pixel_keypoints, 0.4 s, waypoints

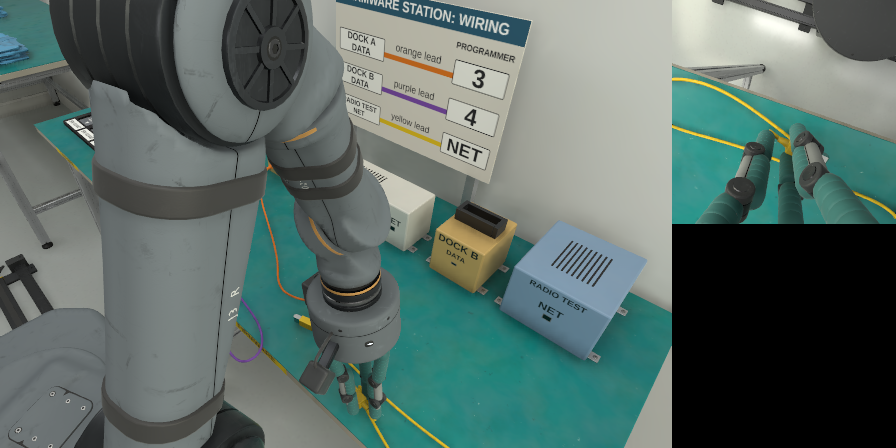R 38 234 576, 11 82 56, -96 23 -16, 18. Base. Camera 611, 0 -77 -64

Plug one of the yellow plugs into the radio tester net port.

R533663498544752496530758502
